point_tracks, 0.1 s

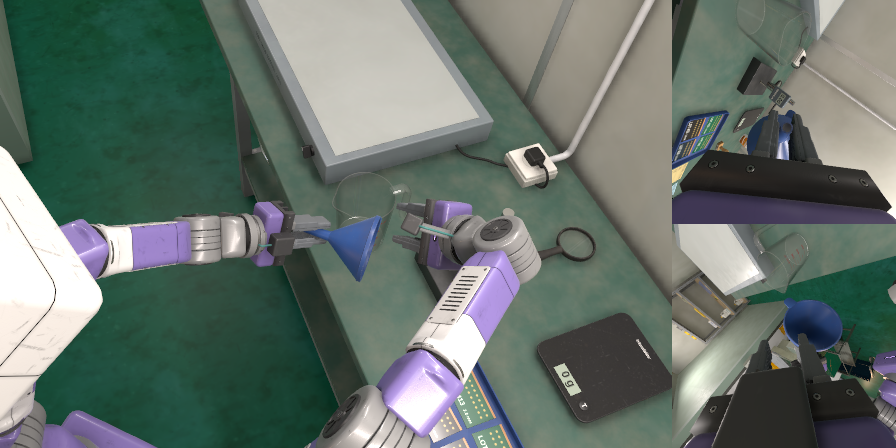R 109 0 1050, -49 -16 86, -12 99 11, 40. L -29 10 1145, 80 -6 60, 23 -89 -40, 19. Camera 1211, 5 -56 -83
0: (454.2, 236.2, 0.947)
1: (407.5, 203.6, 1.047)
2: (402.4, 241.7, 1.054)
10: (256.2, 233.8, 1.074)
11: (320.3, 219.0, 1.138)
12: (315.2, 239.2, 1.153)

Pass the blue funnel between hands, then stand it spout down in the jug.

0: (452.6, 235.4, 0.950)
1: (406.3, 203.2, 1.050)
2: (401.9, 241.2, 1.057)
10: (256.3, 234.2, 1.073)
11: (319.0, 223.7, 1.141)
12: (316.4, 234.9, 1.149)
